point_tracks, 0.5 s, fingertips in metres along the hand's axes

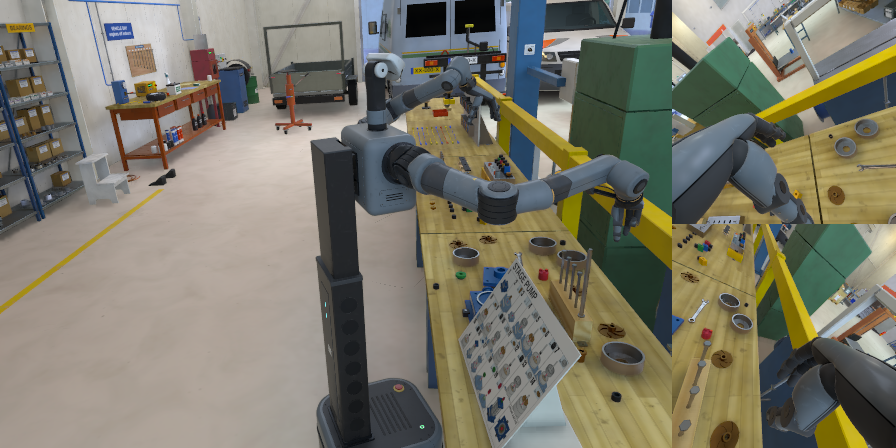R 809 26 1413, 8 92 38, 63 -34 70, 39, tips 17 19 123, 26 74 125, 6 75 124, -13 40 67. L 561 -399 1885, 7 92 38, -96 17 -23, 96, tips 17 13 122, 29 -106 123, 6 -107 125, -18 -107 121. Base. Camera 933, -7 -92 -38
0: (624.7, 192.4, 1.367)
1: (616.2, 235.9, 1.392)
2: (620.8, 228.6, 1.433)
3 thumb: (0.017, 0.019, 0.123)
4 index: (0.026, 0.074, 0.125)
5 middle: (0.006, 0.075, 0.124)
6 ring: (-0.013, 0.040, 0.067)
10: (483.8, 86.0, 1.840)
11: (468.7, 120.2, 1.872)
12: (495.8, 116.6, 1.899)
13 thumb: (0.017, 0.013, 0.122)
14 index: (0.029, -0.106, 0.123)
15 middle: (0.006, -0.107, 0.125)
16 ring: (-0.018, -0.107, 0.121)
base: (0.000, 0.000, 0.000)

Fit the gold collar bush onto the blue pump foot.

0: (625.7, 234.4, 1.339)
1: (619.9, 278.5, 1.360)
2: (619.2, 269.0, 1.408)
3 thumb: (0.017, 0.020, 0.124)
4 index: (0.026, 0.074, 0.124)
5 middle: (0.006, 0.074, 0.124)
10: (483.8, 86.1, 1.840)
11: (468.7, 120.2, 1.873)
12: (495.9, 116.6, 1.899)
